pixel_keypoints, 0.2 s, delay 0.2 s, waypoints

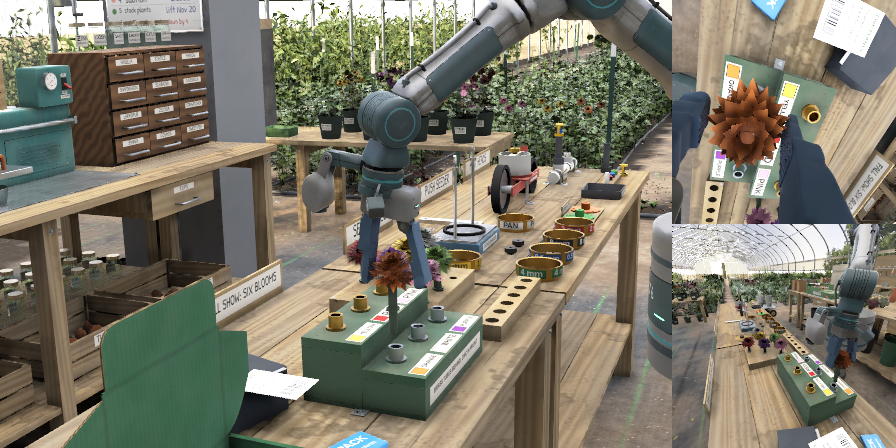R 56 79 1403, -9 95 30, -90 -21 39, 76. Base. Camera 613, -3 -97 -23

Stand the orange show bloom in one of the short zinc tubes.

R543472503561590503509570502 B500500500
